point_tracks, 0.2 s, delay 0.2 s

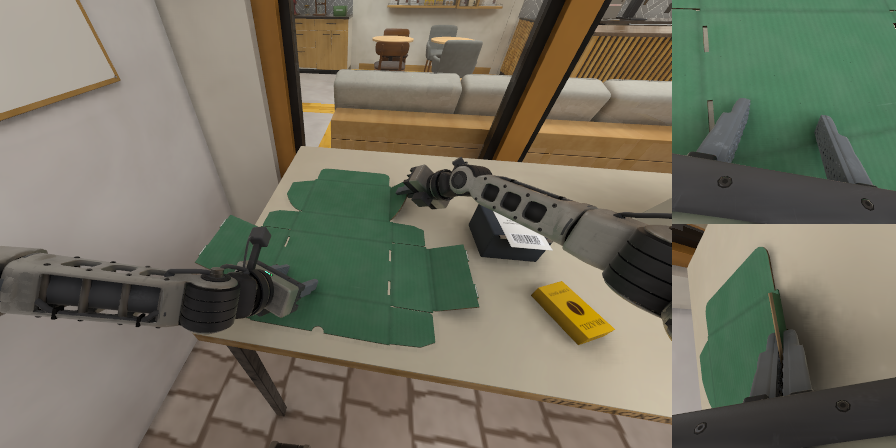R 182 -87 693, -41 -1 91, 75 56 34, 2. L -77 108 510, 38 5 92, 86 35 -37, 61. Base. Head 5 43. Camera 444, 0 -73 -68
0: (435.1, 185.7, 0.584)
1: (398.5, 188.9, 0.689)
2: (403.9, 193.8, 0.697)
10: (257.2, 287.7, 0.399)
11: (313.3, 285.1, 0.495)
12: (281.0, 268.1, 0.525)
base: (0.000, 0.000, 0.000)
head: (0.087, 0.749)

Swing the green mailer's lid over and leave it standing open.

0: (452.1, 172.9, 0.536)
1: (403.6, 177.2, 0.627)
2: (408.3, 180.8, 0.638)
10: (257.8, 289.7, 0.405)
11: (312.5, 288.1, 0.501)
12: (280.5, 271.3, 0.531)
head: (0.086, 0.748)
